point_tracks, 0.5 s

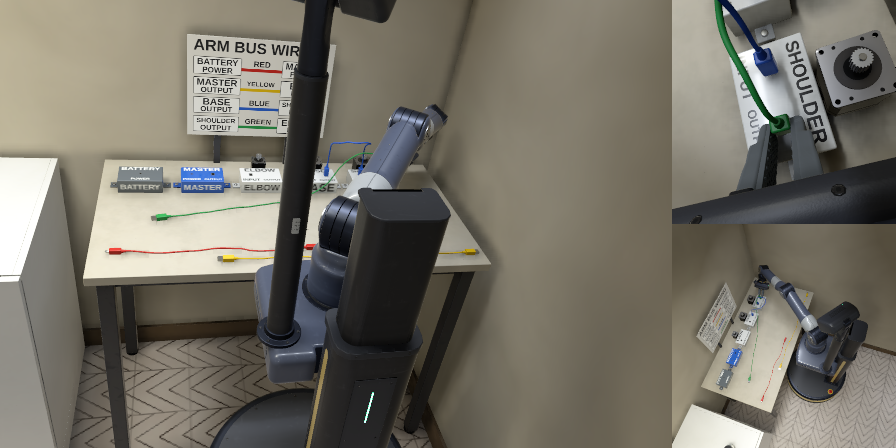R 145 -167 1799, -67 68 31, -22 -57 79, 15. Base. Camera 911, 15 -82 -56
0: (408.2, 142.2, 1.762)
1: (382.7, 172.5, 1.785)
2: (379.6, 167.0, 1.813)
base: (0.000, 0.000, 0.000)

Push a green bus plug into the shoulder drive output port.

0: (408.2, 141.9, 1.761)
1: (383.4, 173.4, 1.779)
2: (379.0, 165.6, 1.818)
